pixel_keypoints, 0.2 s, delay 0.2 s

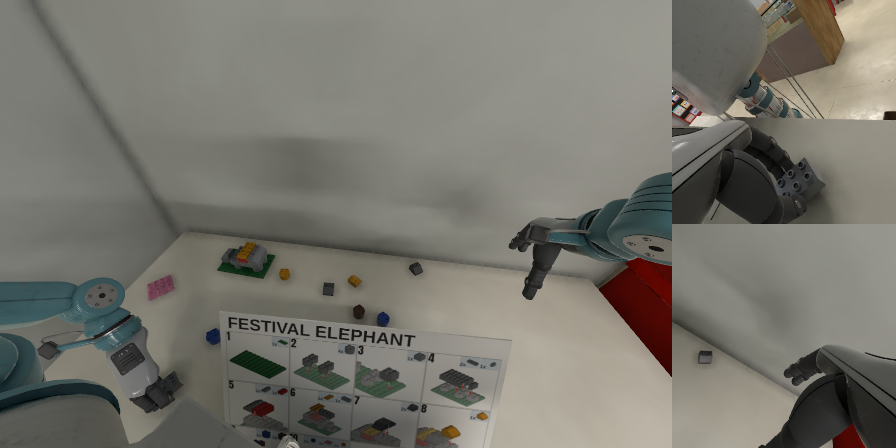R 344 78 412, 0 76 65, 40 -60 70, 96, tips 15 -12 123, 21 106 124, 4 106 125. L -357 334 454, 0 76 65, -74 -43 51, 25, tips 15 -27 124, 23 -67 125, 7 -68 124. Base. Camera 586, 0 -76 -65

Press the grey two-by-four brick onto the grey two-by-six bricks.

R728485500 L317634627340671588351676627t503469488i498517494m499515494 B500500500
